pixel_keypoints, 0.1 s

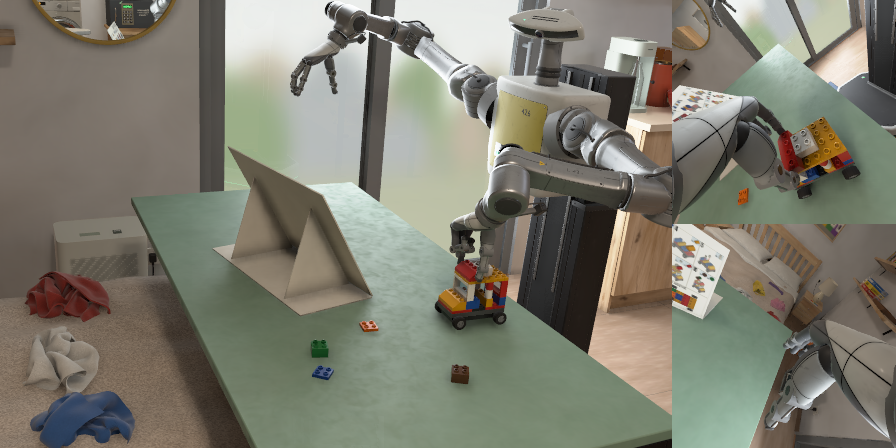R -57 -395 2284, -6 94 34, -92 8 -38, 104, tips 9 -10 133, 25 112 135, 6 113 135, -11 113 131. L 283 90 1624, -7 93 36, 40 36 -84, 43, tips 12 -9 134, 18 -88 135, 7 -48 68, -11 -46 60. Base. Camera 749, 6 -94 -34

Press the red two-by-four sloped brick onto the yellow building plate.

R482239500499300500460301500t500500500i500500500m500500500r500500500 L641469493643559491624539495t499504500i499492500m500502507r500502506 B500500500
